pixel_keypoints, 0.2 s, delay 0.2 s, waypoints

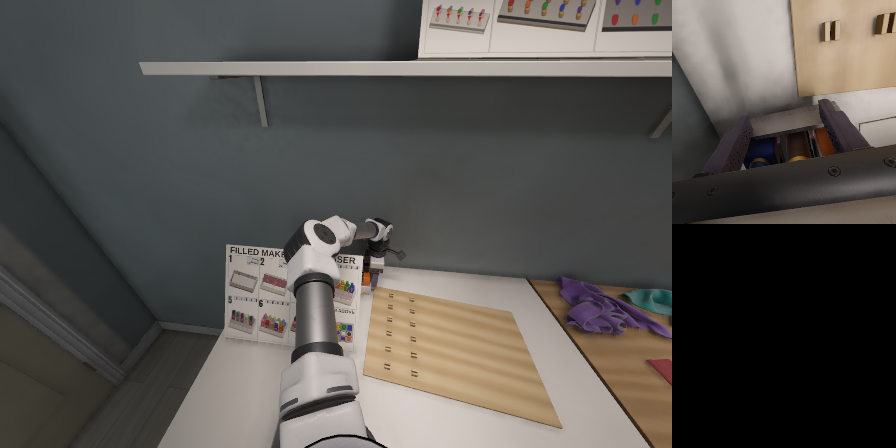R 149 201 875, 0 82 57, -13 57 -81, 72. Base. Camera 711, 0 -82 -57

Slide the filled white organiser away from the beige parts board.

R533540504531561503531588503 B500500500
